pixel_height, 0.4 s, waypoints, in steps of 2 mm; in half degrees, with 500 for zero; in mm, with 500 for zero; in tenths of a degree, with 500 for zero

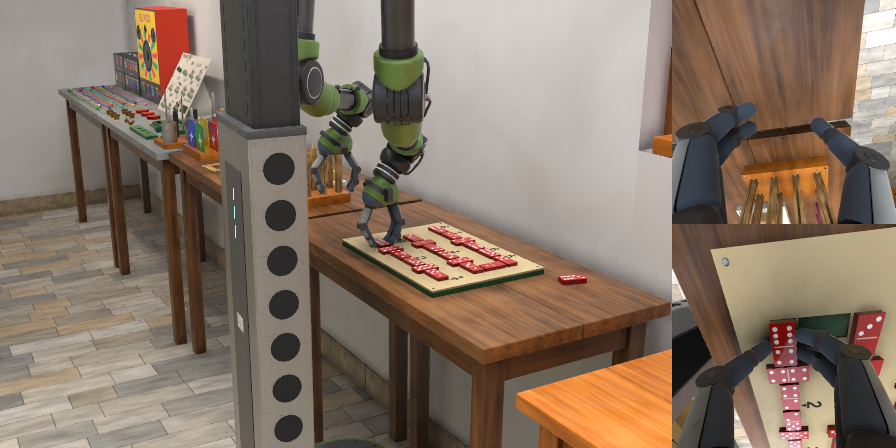R 95 619 1929, 0 100 0, 89 0 45, 26, tips 0 -22 145, 12 21 147, -12 21 147. L -10 551 2186, 0 100 0, -98 0 -21, 60, tips 0 39 146, 12 -38 147, -12 -38 147. Base. Camera 1452, -1 29 96, 100 2 0

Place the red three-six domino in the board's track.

R397228433506485499509t500496500i500504500m500505500 L335185450500500500501t500500500i500500500m500499500 B500500500
